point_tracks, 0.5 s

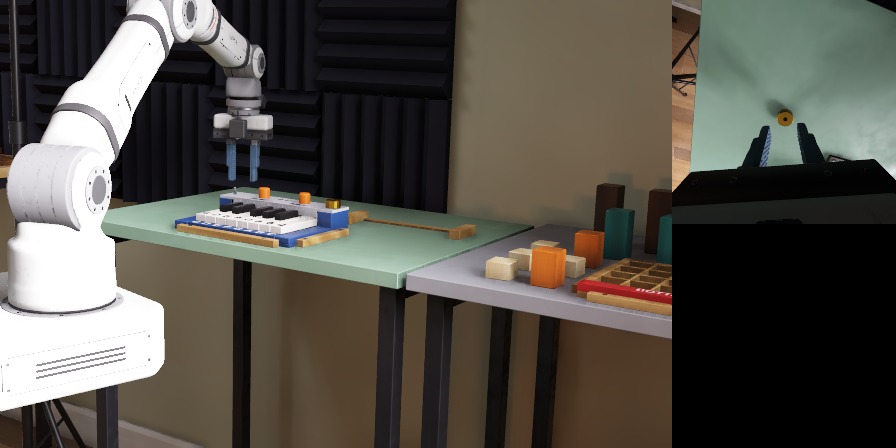R -188 -99 2014, -3 98 18, 98 6 -19, 34. Base. Camera 1119, 3 -98 -18
0: (242.5, 114.0, 1.993)
1: (229.0, 173.1, 2.020)
2: (254.7, 174.5, 2.009)
base: (0.000, 0.000, 0.000)

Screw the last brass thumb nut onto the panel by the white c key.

0: (243.5, 127.5, 2.000)
1: (230.0, 186.3, 2.026)
2: (255.6, 187.7, 2.016)
